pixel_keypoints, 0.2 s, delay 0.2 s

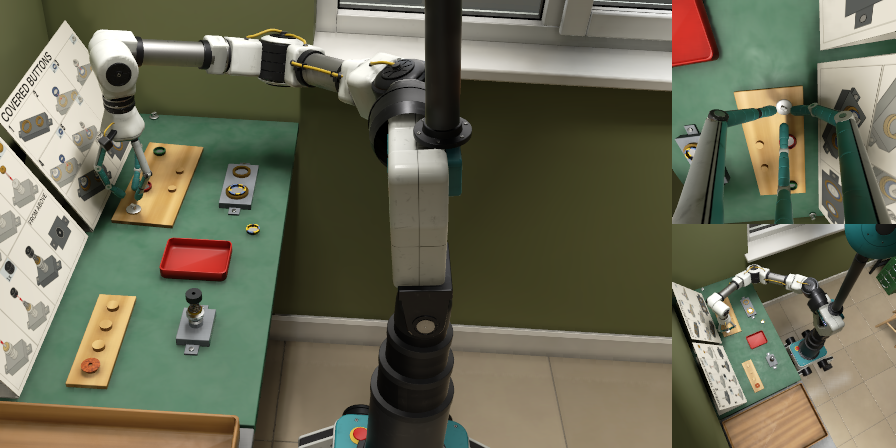R -425 -68 1765, -4 78 62, -76 -43 49, 24, tips 0 -20 199, 16 9 199, -15 9 199. Base. Camera 1120, 4 -78 -62

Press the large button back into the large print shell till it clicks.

R290394510303470511291460508t500502500i498498500m502498500 B500500500
